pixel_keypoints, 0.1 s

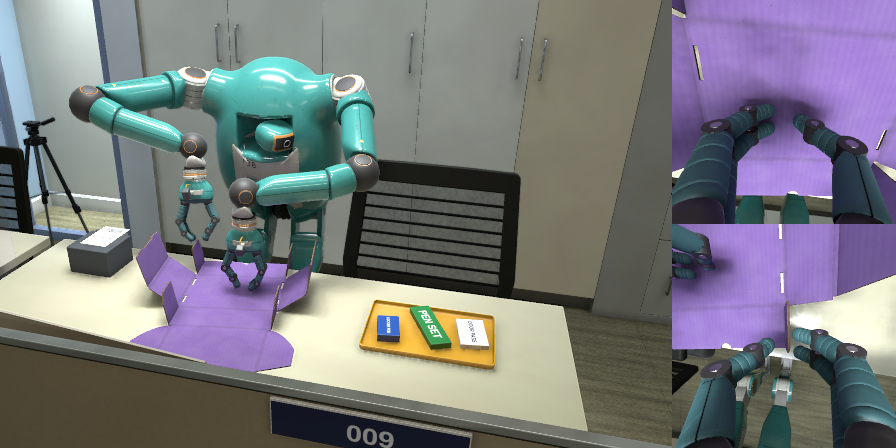R -365 29 1565, 3 99 13, -100 2 6, 19, tips 0 -19 145, 12 17 146, -12 18 146. L -229 146 1475, -5 94 33, -100 -6 3, 20, tips 0 19 145, 12 -18 146, -12 -18 146. Base. Camera 762, 2 -91 -41

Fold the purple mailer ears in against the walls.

R360449500370516500355516500t500501500i500500500m500499500 L408519501403585501415586501t500500500i500501500m500501500 B500500500
